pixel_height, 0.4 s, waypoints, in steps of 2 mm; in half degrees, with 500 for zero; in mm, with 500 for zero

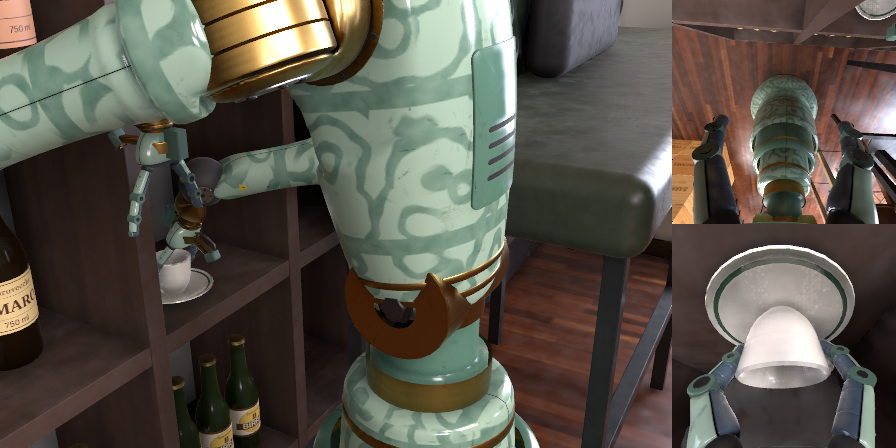R -257 473 1004, -40 88 25, -54 0 -84, 54, tips 0 -34 96, 0 31 97. L -195 294 770, 0 100 0, 53 0 84, 83, tips 0 50 96, 0 -49 97. Camera 1072, -1 37 93, 100 2 0

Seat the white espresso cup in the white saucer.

R171270299500500500515t500495500i500509500 L166213389500500500500
